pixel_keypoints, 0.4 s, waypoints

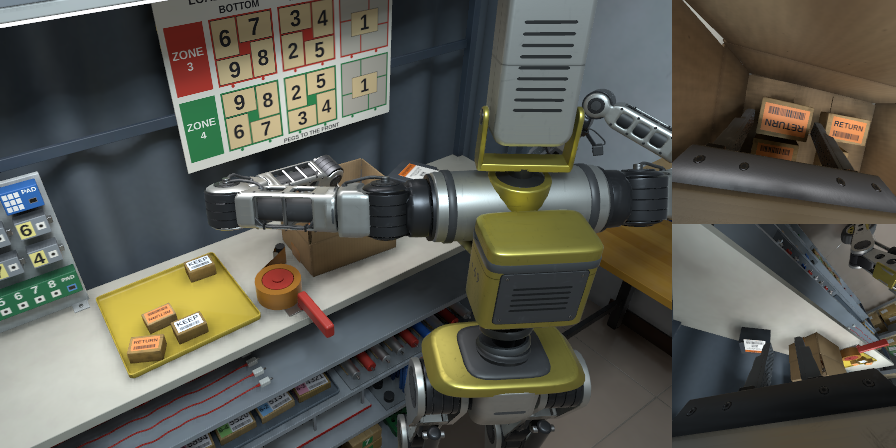R 475 -148 1337, -54 58 62, -13 67 -73, 30. L -49 4 1399, -13 59 80, 88 -29 36, 79. Base. Camera 890, -3 -81 -59

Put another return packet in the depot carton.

R729360500 L485400440496444444463459444 B500500500
